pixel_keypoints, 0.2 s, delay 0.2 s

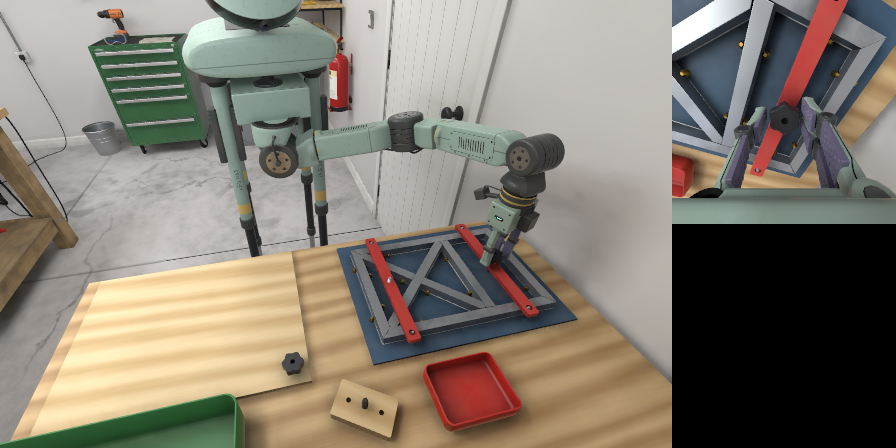R 361 67 728, 2 78 63, 83 -36 43, 44. Base. Camera 1428, -2 -78 -63

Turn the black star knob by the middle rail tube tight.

R673479500650555491661530509 B500500500
